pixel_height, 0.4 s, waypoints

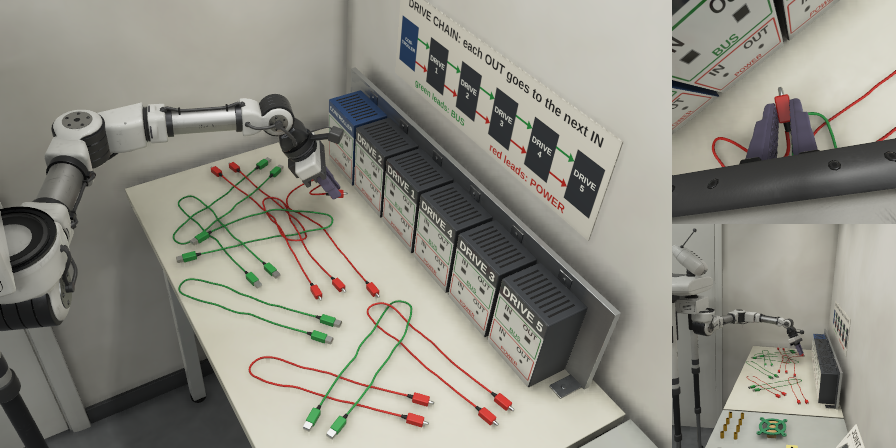R 6 976 1171, 51 86 2, 5 0 -100, 14. Base. Camera 1053, 1 68 74, 100 -1 0

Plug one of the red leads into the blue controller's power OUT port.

R320168067500453500487 B500500500
